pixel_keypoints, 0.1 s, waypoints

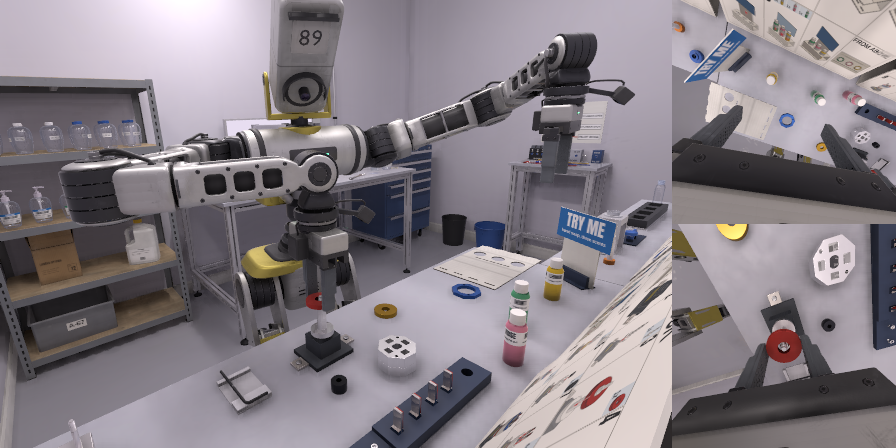R -27 121 600, 3 96 27, 54 21 -82, 46. L 419 -100 686, 4 96 28, -66 24 -71, 110. Base. Camera 394, -4 -96 -28

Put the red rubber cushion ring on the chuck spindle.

R480525510476615508493636515 L725322501707427501723414500 B500500500
